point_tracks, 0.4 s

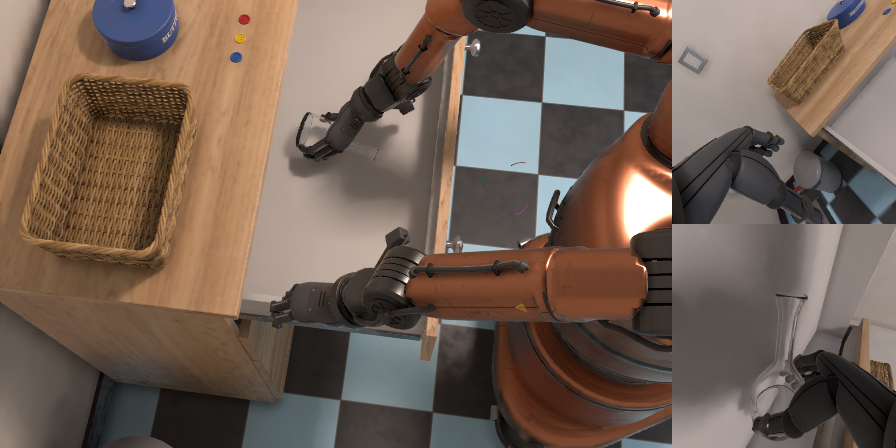R -33 -163 1506, -65 -8 75, -35 91 -21, 58, tips 13 4 105, 18 74 105, 3 76 105, -11 75 102. L -23 117 1082, 4 38 92, 99 11 -9, 81, tips 13 10 103, 18 -89 104, 3 -89 105, -11 -90 102. Camera 1361, -4 -38 -92
0: (361.5, 134.0, 1.416)
1: (324.8, 115.6, 1.514)
2: (309.7, 153.4, 1.498)
3: (0.013, 0.004, 0.105)
4: (0.018, 0.074, 0.105)
5: (0.003, 0.076, 0.105)
6: (-0.011, 0.075, 0.102)
10: (311.3, 283.4, 0.972)
11: (355.3, 316.1, 1.078)
12: (280.4, 306.8, 1.087)
13: (0.013, 0.010, 0.103)
14: (0.018, -0.089, 0.104)
15: (0.003, -0.089, 0.105)
16: (-0.011, -0.090, 0.102)

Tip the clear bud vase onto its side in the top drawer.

0: (361.7, 134.0, 1.415)
1: (327.2, 110.3, 1.516)
2: (307.7, 158.8, 1.495)
3: (0.013, -0.012, 0.103)
4: (0.017, 0.090, 0.103)
5: (0.003, 0.090, 0.105)
6: (-0.011, 0.089, 0.102)
10: (311.5, 283.5, 0.971)
11: (355.4, 316.1, 1.078)
12: (280.5, 306.9, 1.087)
